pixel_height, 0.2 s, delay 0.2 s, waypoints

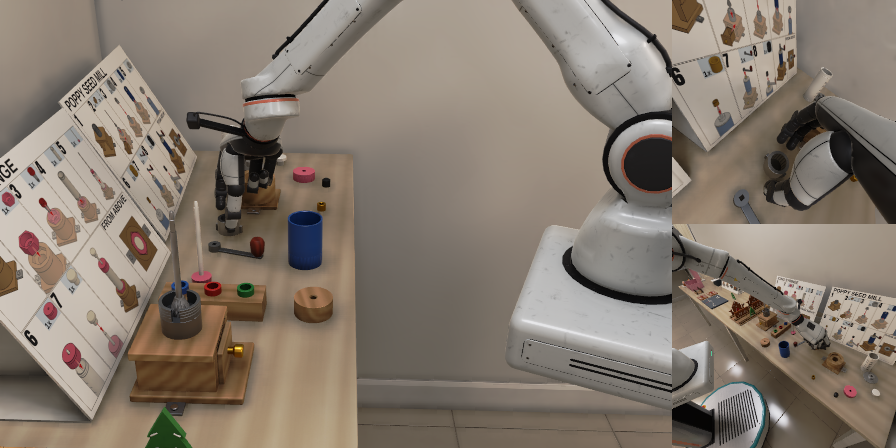R -187 562 1161, -17 99 -4, -21 1 98, 66, tips 22 22 177, 33 110 178, 9 110 178, -14 57 93, -30 55 85. Base. Camera 606, 1 45 89, 100 -2 0

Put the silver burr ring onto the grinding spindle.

R228215032500501501494t500503500i500498500m500499500r500500499l500501498 B500500500
